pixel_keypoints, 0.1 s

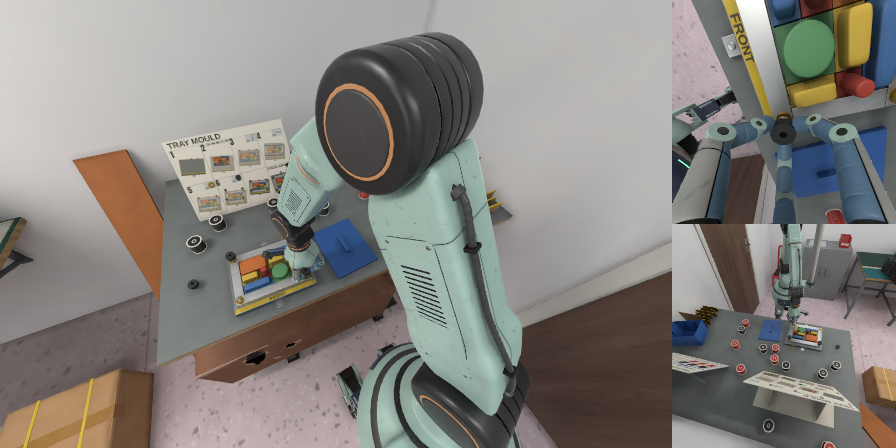R -94 142 691, 0 62 78, 35 -74 58, 24, tips 0 -20 146, 16 10 145, -17 11 146. Base. Head -25 52. Camera 1521, 0 -62 -79

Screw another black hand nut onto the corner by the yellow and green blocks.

R464536497465571507473563488t500511496i489493494m511487492 B500500500 E500499
